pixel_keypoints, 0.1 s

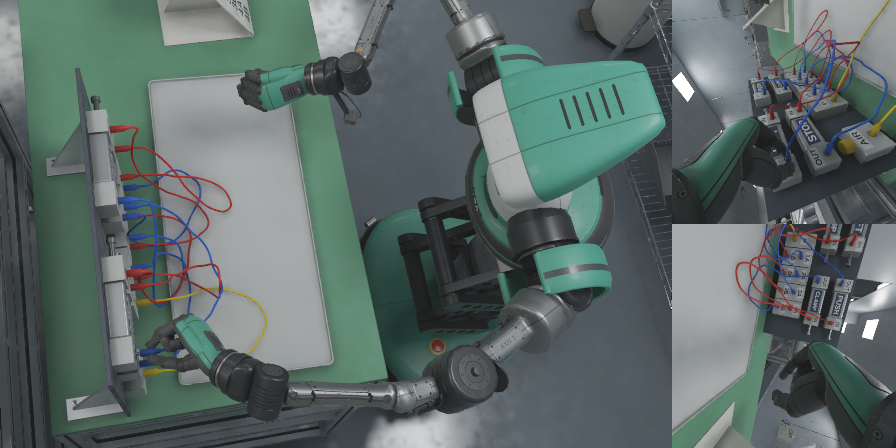R -167 -271 1632, -68 -38 62, -69 63 -37, 8, tips 15 31 124, 16 64 125, 7 44 74, -10 40 66, -22 39 59. L -283 198 1323, -90 27 33, 15 93 -33, 0, tips 16 -37 124, 16 -58 125, 7 -45 63, -10 -43 56, -22 -42 51. Base. Camera 1592, 13 -36 -93

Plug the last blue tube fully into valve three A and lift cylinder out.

R453316500t500499500i500501500m500500499r500500499l500499500 L381664500316702499315679501t502487496i502513496m500500500r500500500l500500500 B500500500
